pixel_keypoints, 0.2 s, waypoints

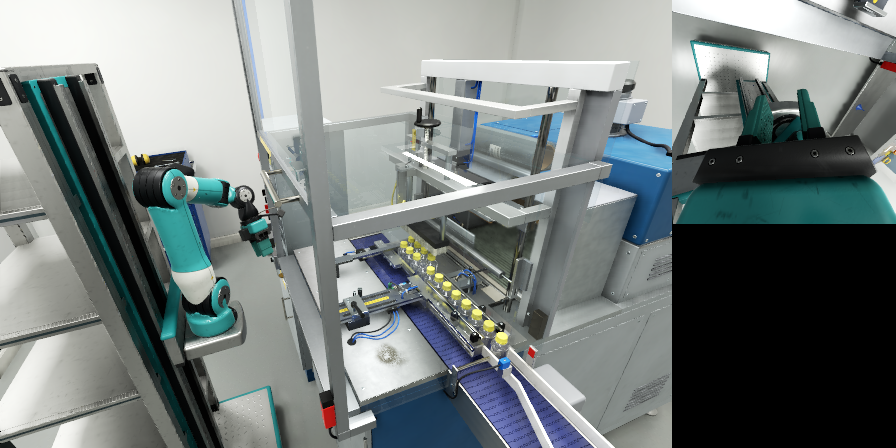R -234 89 1102, 34 92 18, 60 -6 -80, 33. Camera 753, -7 -88 -46

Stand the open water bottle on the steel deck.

R419490502432540503438540502
